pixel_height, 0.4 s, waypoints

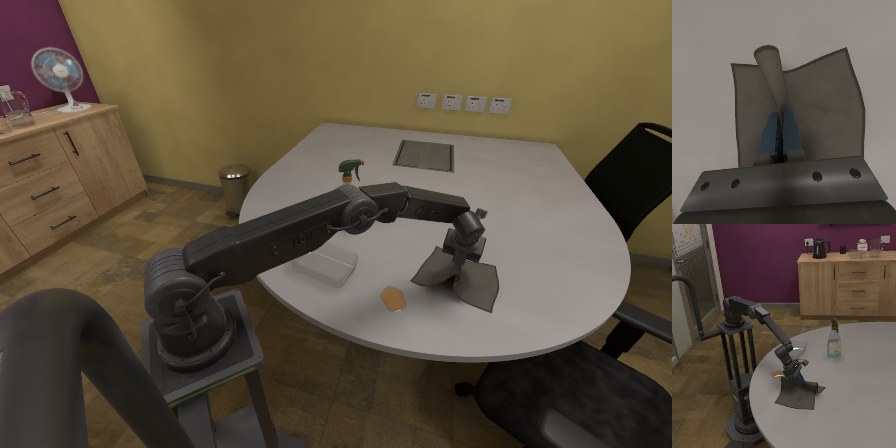R 357 581 677, 23 86 45, 88 1 -47, 4. Camera 654, 0 57 82, 100 0 0

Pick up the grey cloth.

R455243142475478510496
